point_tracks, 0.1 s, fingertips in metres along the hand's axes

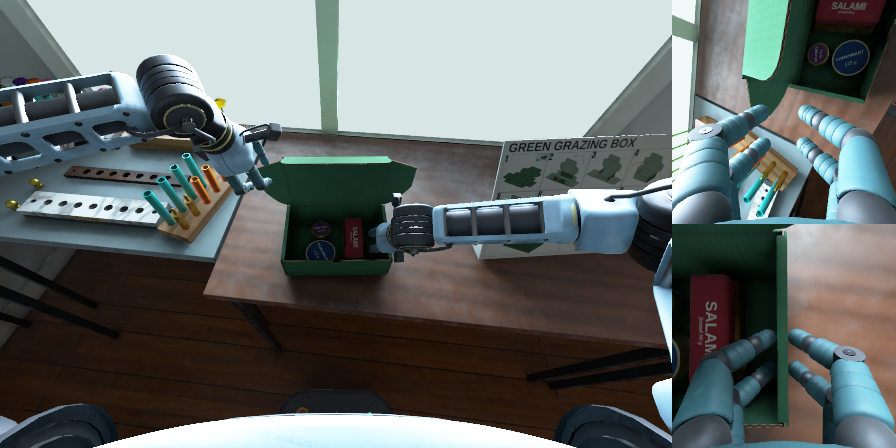R 128 46 667, -1 18 98, 100 -1 1, 10, tips 19 -15 130, 19 12 131, -19 11 131, -19 -14 131. L -156 -100 529, 14 21 97, 19 95 -23, 27, tips 19 21 131, 19 -22 131, -19 -21 131, -19 22 131. Base. Head 0 54. Camera 634, 0 -59 -81
0: (398.0, 234.8, 0.549)
1: (380.6, 241.6, 0.667)
2: (392.6, 241.4, 0.667)
3 thumb: (0.019, -0.015, 0.130)
4 index: (0.019, 0.012, 0.131)
5 middle: (-0.019, 0.011, 0.131)
6 ring: (-0.019, -0.014, 0.131)
10: (222.2, 140.9, 0.413)
11: (256.9, 182.9, 0.523)
12: (254.1, 161.1, 0.534)
13 thumb: (0.019, 0.021, 0.131)
14 index: (0.019, -0.022, 0.131)
15 middle: (-0.019, -0.021, 0.131)
16 ring: (-0.019, 0.022, 0.131)
base: (0.000, 0.000, 0.000)
head: (0.001, 0.942)

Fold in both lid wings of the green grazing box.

0: (400.8, 229.5, 0.528)
1: (378.4, 237.5, 0.646)
2: (398.5, 237.3, 0.646)
3 thumb: (0.019, -0.022, 0.130)
4 index: (0.019, 0.022, 0.131)
5 middle: (-0.019, 0.022, 0.131)
6 ring: (-0.019, -0.022, 0.131)
10: (190.6, 137.6, 0.461)
11: (235.1, 185.0, 0.554)
12: (232.5, 168.3, 0.576)
15 middle: (-0.019, -0.022, 0.131)
16 ring: (-0.019, 0.021, 0.131)
